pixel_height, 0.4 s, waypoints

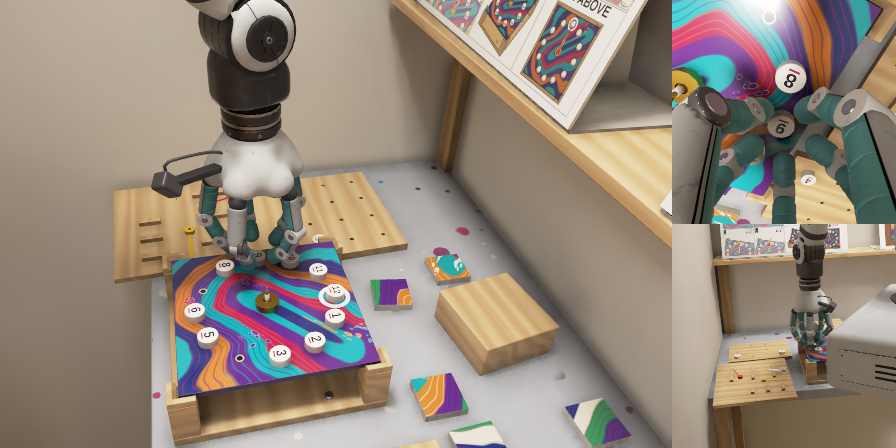R -70 420 524, 1 100 0, 25 0 97, 34, tips 0 -26 147, 25 -8 147, 14 20 146, -14 20 146, -23 -7 146. Base. Camera 510, 3 59 80, 100 -5 0

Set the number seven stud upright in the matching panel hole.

R271202092501508500499t500501500i499500500m500500500r500499500l500500500 B500500500
